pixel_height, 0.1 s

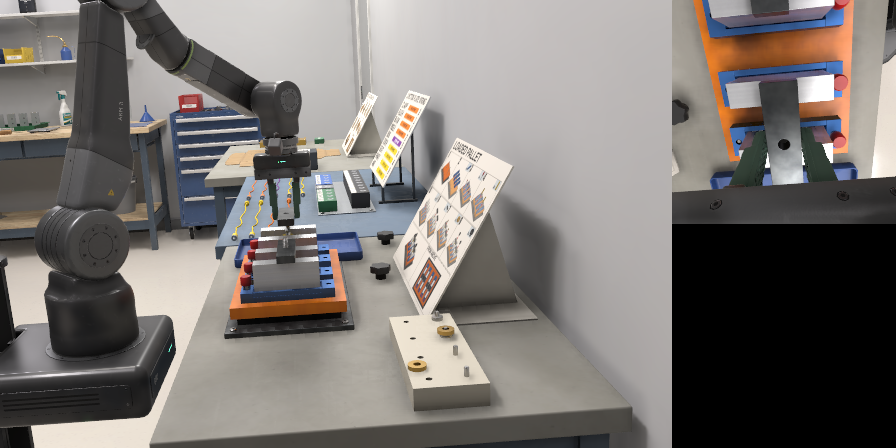R -118 303 1415, 0 100 -1, -100 0 -5, 32. Base. Camera 454, -1 23 97, 100 6 0

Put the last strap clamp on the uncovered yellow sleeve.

R286219135500500500488 B500500500
